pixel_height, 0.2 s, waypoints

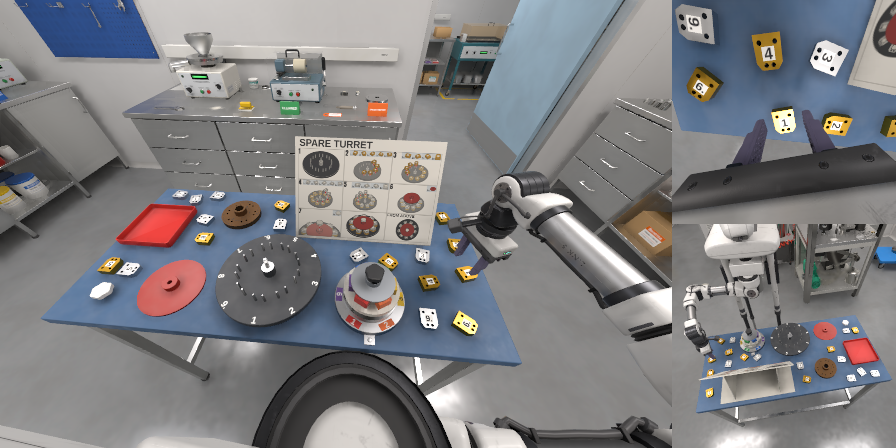R 334 479 332, -1 100 0, -26 0 97, 50. Base. Head 8 46. Camera 552, 0 72 69, 100 0 0

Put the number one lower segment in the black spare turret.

R473264053501506499500 B500500500
